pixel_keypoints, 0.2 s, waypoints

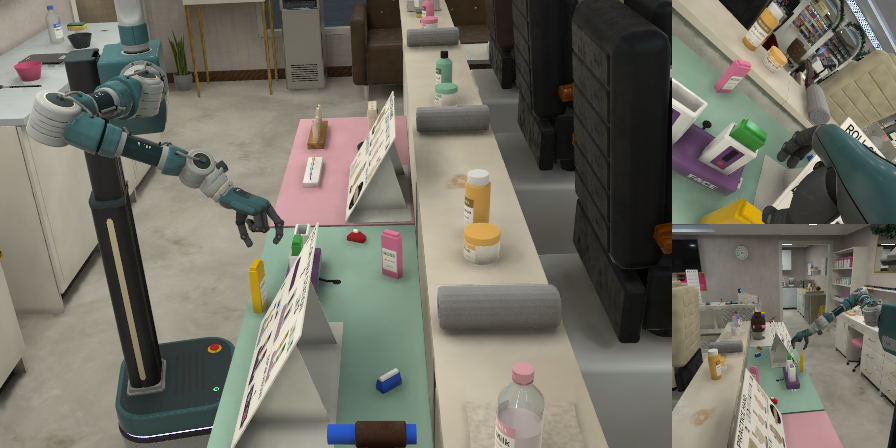R -170 36 1778, 22 93 28, 96 -15 -25, 52, tips 14 13 124, 24 80 126, 6 80 125, -9 40 66, -21 39 60. Base. Camera 1812, -5 -89 -45

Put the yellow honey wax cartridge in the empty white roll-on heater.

R403461499406536500431529499t500500500i500500499m500500500r500500500l500499500 B500500500
